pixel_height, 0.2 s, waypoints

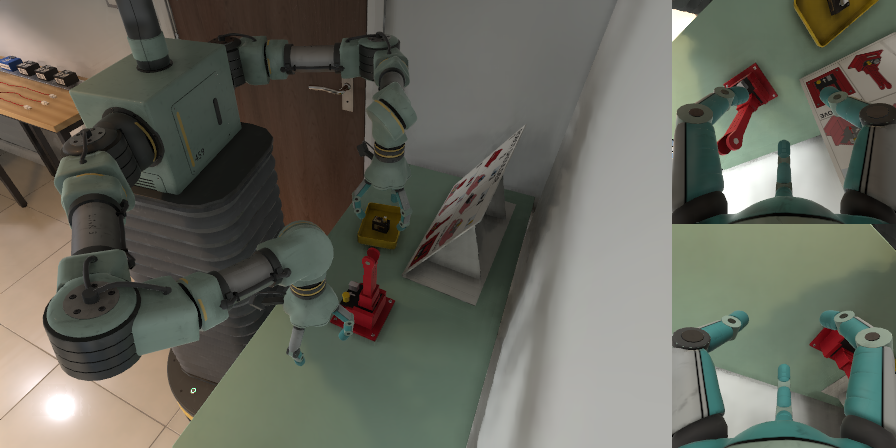R -61 701 435, 0 100 0, 46 0 89, 89, tips 0 -52 147, 46 26 147, -46 26 147. L 92 633 704, 1 100 -1, 46 1 89, 89, tips 0 53 146, 45 -26 147, -45 -26 147. Base. Camera 860, -2 69 73, 100 3 0

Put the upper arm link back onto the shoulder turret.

R313335159500500500501t500500500i500500500m500500500 L391199211501500500501t500500500i501500500m500500500 B500500500
